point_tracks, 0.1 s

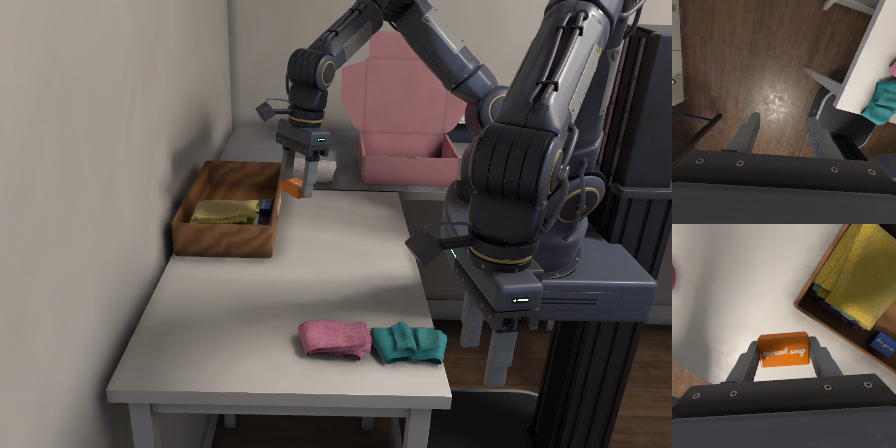R -77 -74 1205, -14 93 33, -61 -35 71, 59. L 161 144 682, -4 90 43, -18 -43 89, 59. Base. Camera 1371, 3 -91 -42
0: (303.3, 124.1, 1.165)
1: (307.4, 191.2, 1.177)
2: (284.2, 178.8, 1.233)
10: (497.6, 258.1, 0.631)
11: (468.0, 332.8, 0.718)
12: (496.2, 377.1, 0.647)
base: (0.000, 0.000, 0.000)

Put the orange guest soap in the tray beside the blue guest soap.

0: (298.7, 118.6, 1.201)
1: (300.3, 183.6, 1.214)
2: (281.9, 171.4, 1.272)
10: (497.7, 257.9, 0.631)
11: (468.1, 332.6, 0.718)
12: (496.3, 376.9, 0.647)
